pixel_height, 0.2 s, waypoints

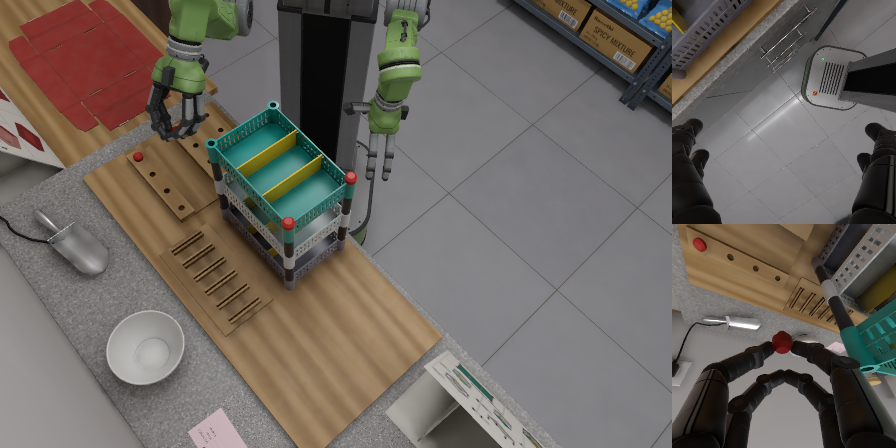R -261 894 677, -22 82 -53, 92 0 -38, 15, tips 18 -17 146, 18 14 146, -18 5 145, -18 -4 145. L 157 1052 784, -7 100 0, -3 0 100, 126, tips 18 91 135, 18 -91 135, -18 -92 135, -18 91 135. Base. Camera 1184, 6 88 48, 100 -6 0

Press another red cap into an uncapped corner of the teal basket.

R184127328500486499486t500524489i500464479m500469479r500531479 L373144131i500500500m500501499r500500500 B500500500
